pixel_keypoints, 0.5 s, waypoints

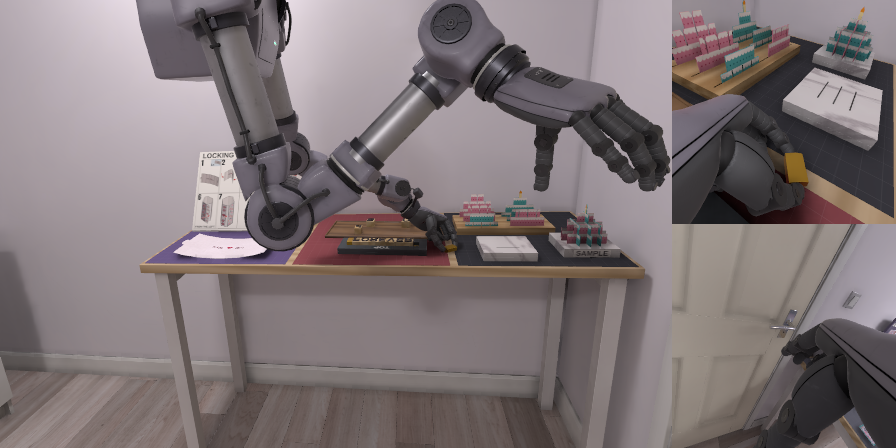R 283 -53 485, 38 89 25, 60 -3 -80, 96, tips 15 -12 123, 26 105 124, 5 106 125, -16 106 122, -40 102 103. L 321 63 1266, 36 88 -30, -80 12 -59, 17, tips 15 -23 125, 22 -68 126, 5 -43 74, -11 -40 66, -27 -38 59. Base. Camera 462, -6 -95 -29

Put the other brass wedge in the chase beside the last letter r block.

R728269500 L592477500608533504612531496t502483496i499518494m500500496r500500496l500500497 B500500500
